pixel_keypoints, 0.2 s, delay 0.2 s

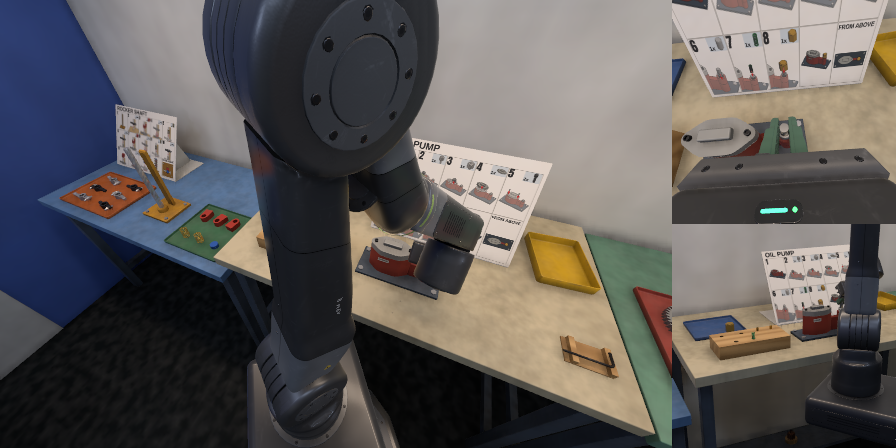R 245 75 642, 31 2 95, 91 29 -30, 12. Camera 1477, 0 -72 -69

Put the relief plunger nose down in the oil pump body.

R599555510592544506600549511
